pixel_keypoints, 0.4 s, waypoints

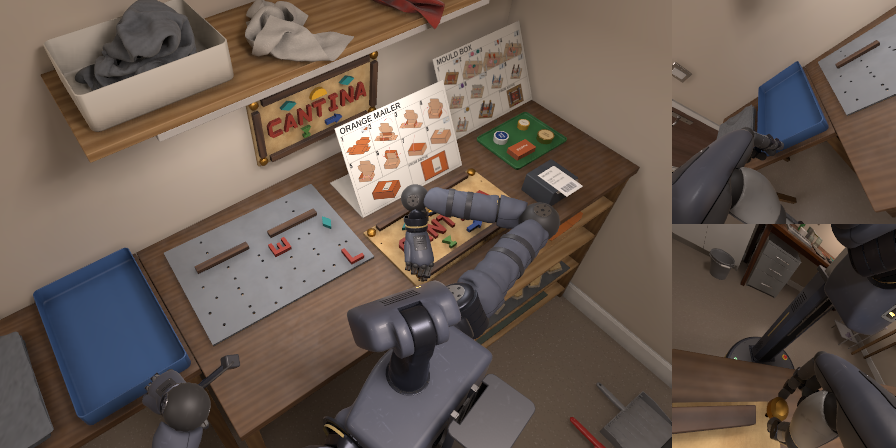R 239 135 1439, 2 64 77, 11 76 -64, 13, tips 15 27 124, 15 65 126, 7 45 64, -10 42 57, -21 41 52. L -297 353 1014, 3 65 76, 74 50 -45, 96, tips 15 12 123, 21 -106 124, 4 -106 125, -13 -107 122, -28 -104 102. Base. Camera 1246, -3 -64 -76

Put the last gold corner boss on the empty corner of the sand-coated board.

R587535509583569506584578512t500506499i501494499m500500502r500499501l501499501 L333727500
